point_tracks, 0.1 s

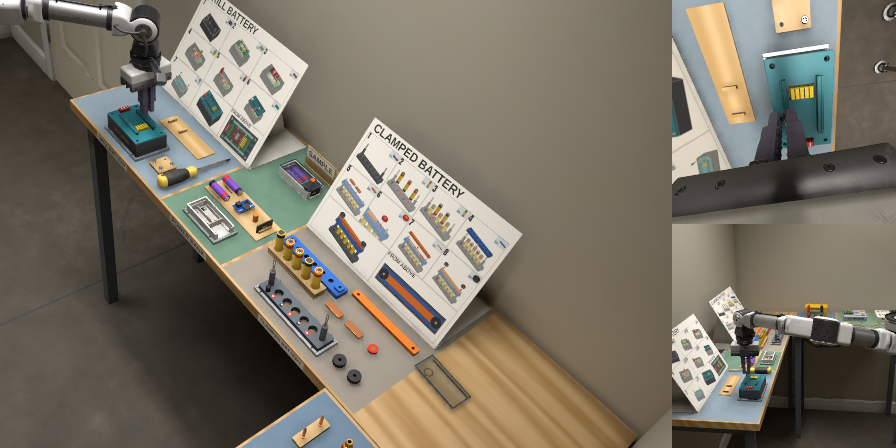R -462 -286 1653, -17 71 69, -68 42 -60, 8. Base. Camera 1111, 17 -70 -69
0: (145.1, 63.4, 1.571)
1: (150.9, 104.3, 1.661)
2: (141.3, 107.8, 1.645)
base: (0.000, 0.000, 0.000)

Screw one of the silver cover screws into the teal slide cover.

0: (138.1, 55.3, 1.591)
1: (141.8, 95.9, 1.680)
2: (137.4, 99.7, 1.666)
